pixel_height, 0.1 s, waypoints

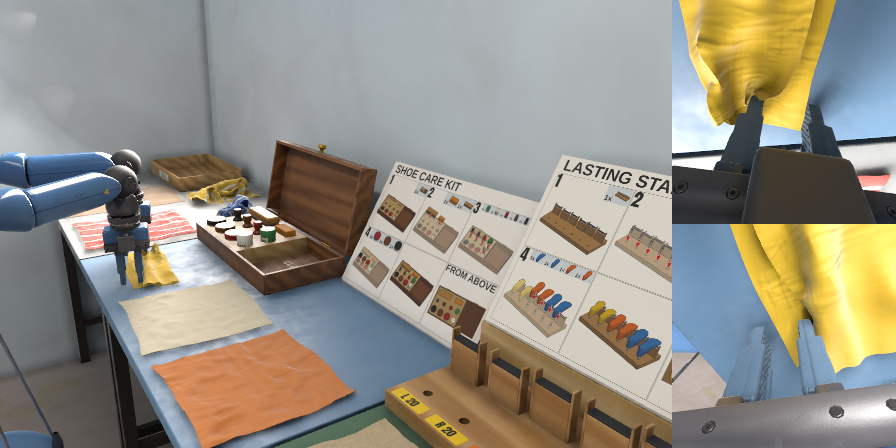R -471 531 1234, 1 100 0, 96 -1 28, 26. L -522 531 1415, 0 100 0, -97 0 -25, 36. Base. Camera 548, 0 31 95, 100 0 0

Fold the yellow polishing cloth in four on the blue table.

R133276017500493500493 L135248016500499500495 B500500500
